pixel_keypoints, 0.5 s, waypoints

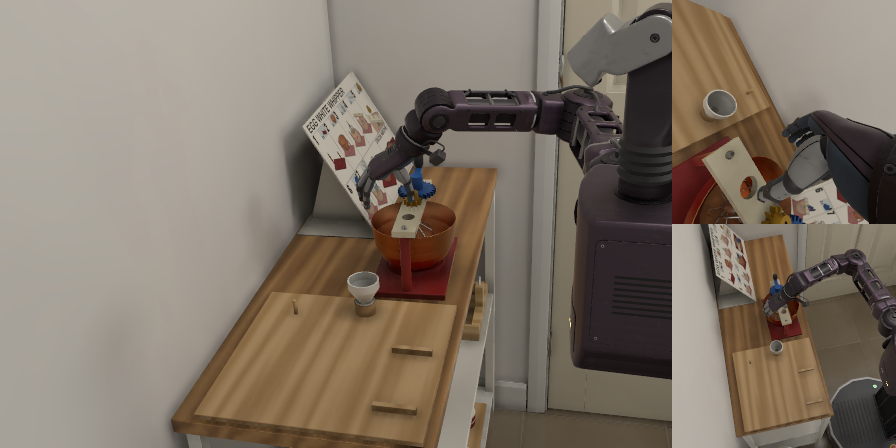R 99 -45 1449, 13 76 64, -99 12 6, 70, tips 12 -2 105, 18 81 105, 3 80 105, -11 80 102, -23 81 89. Base. Camera 806, -9 -89 -45

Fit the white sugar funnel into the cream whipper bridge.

R522433469550518460505526454t500500500i500500500m500500501r500500500l500501500 B500500500
